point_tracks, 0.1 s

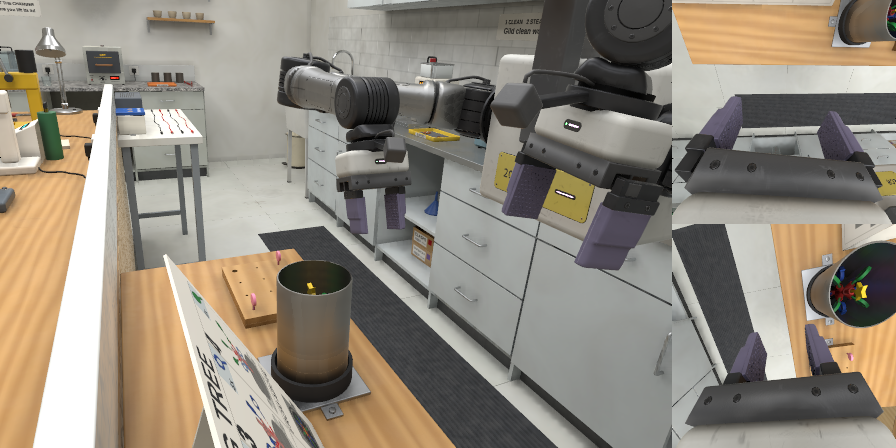R 60 -1 677, 10 99 5, -92 11 -39, 50. L 197 2 414, -21 91 36, -24 -40 88, 94. Camera 1306, 4 -93 -37
0: (368.8, 139.1, 0.671)
1: (397.1, 219.6, 0.690)
2: (354.8, 224.7, 0.663)
10: (615.1, 88.4, 0.371)
11: (519.5, 202.0, 0.464)
12: (606.0, 255.4, 0.364)

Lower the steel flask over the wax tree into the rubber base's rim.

0: (372.0, 135.8, 0.690)
1: (402.7, 213.9, 0.701)
2: (361.4, 218.8, 0.674)
10: (615.3, 88.2, 0.370)
11: (519.7, 202.0, 0.464)
12: (606.4, 255.4, 0.363)
